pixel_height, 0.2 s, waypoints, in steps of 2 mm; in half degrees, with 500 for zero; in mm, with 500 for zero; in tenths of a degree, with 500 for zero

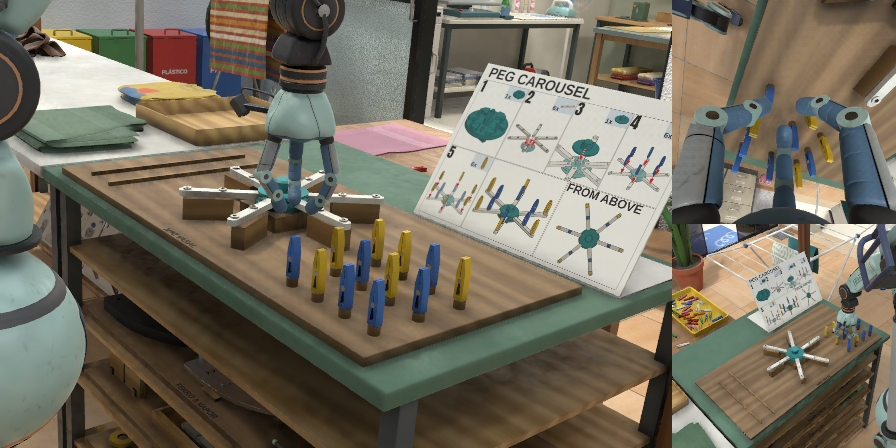R -26 337 1068, 1 100 1, 81 -1 59, 29, tips 0 -23 146, 19 11 146, -19 11 147. Base. Camera 1302, 3 32 95, 100 -8 0

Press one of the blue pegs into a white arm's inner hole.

R295214476499494500502t500499500i501501500m499501500
